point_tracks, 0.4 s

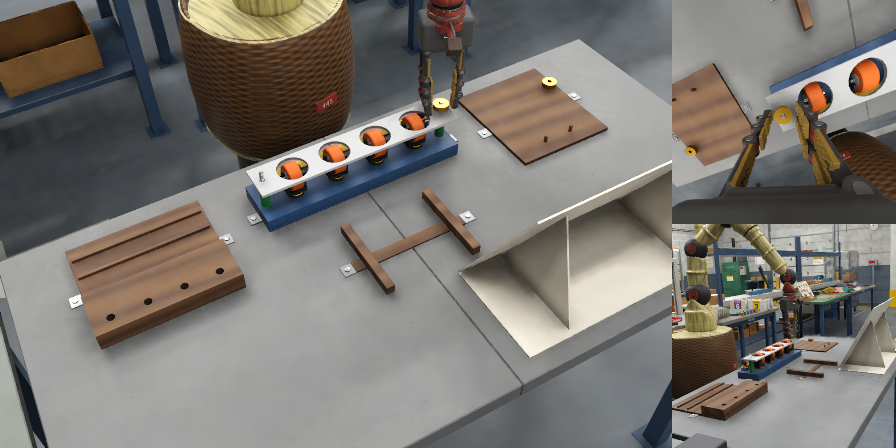R 194 -232 1396, 5 68 73, -99 12 -4, 38. Camera 992, -5 -68 -73
0: (443.2, 42.3, 1.308)
1: (455.3, 95.9, 1.397)
2: (424.4, 99.5, 1.395)

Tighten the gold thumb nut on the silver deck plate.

0: (443.1, 42.0, 1.309)
1: (452.4, 92.0, 1.405)
2: (427.0, 103.1, 1.387)
